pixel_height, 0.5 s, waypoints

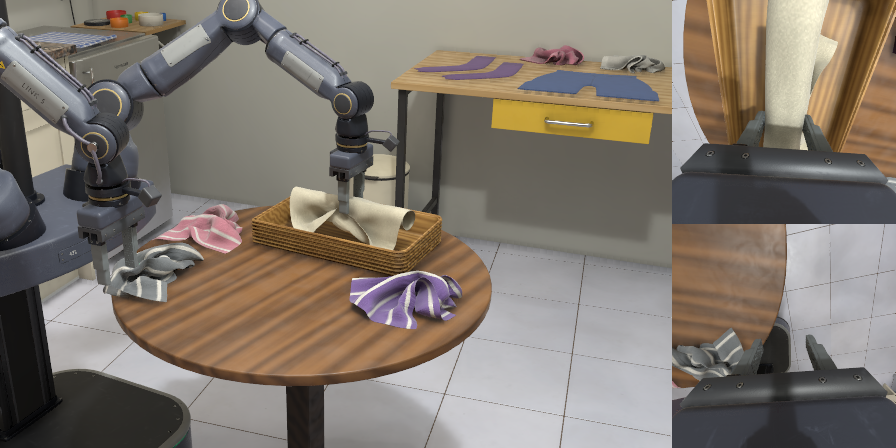R -360 599 1228, 0 100 0, -40 0 -91, 62. L 32 644 1636, -1 100 -1, -48 -1 -87, 53. Camera 731, 0 39 92, 100 0 0

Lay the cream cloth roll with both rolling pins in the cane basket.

R117268132 L350212066497500501494
